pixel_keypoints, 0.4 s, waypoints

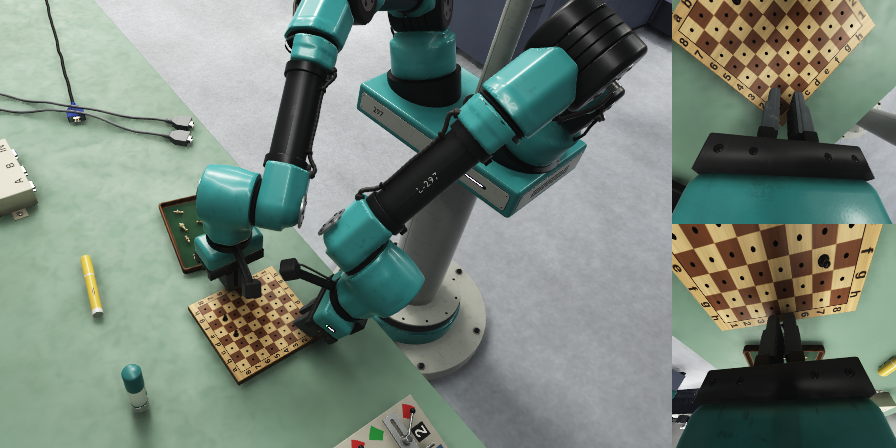R -175 89 960, -12 68 72, -80 37 -48, 6. L -42 153 917, -58 41 70, 35 -65 67, 14. Camera 807, 12 -68 -73

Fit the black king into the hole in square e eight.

R393501491405573489388585487 L518606502477629503468657500
